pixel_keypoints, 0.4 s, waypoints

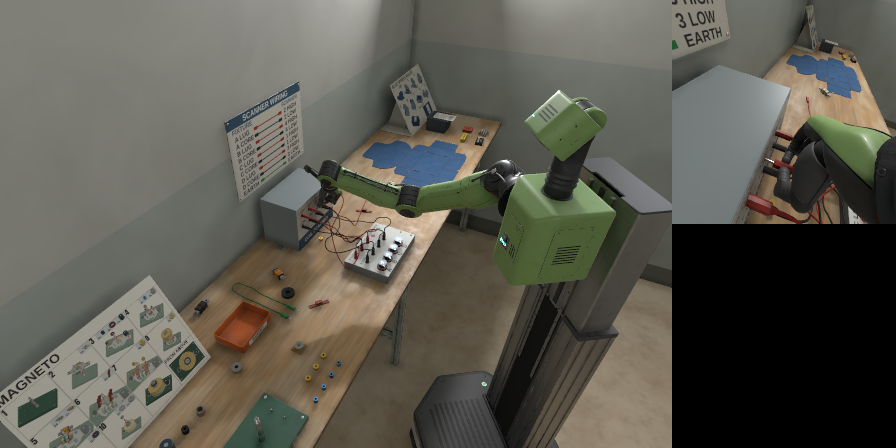R -51 -67 1602, -36 75 56, 51 -34 79, 0, tips 17 35 107, 18 55 109, 6 45 62, -11 43 55. Base. Camera 1059, -1 -79 -61

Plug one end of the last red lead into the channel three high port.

R497434501483473501486471501t503521487i505480485m500500500r500500500 B500500500
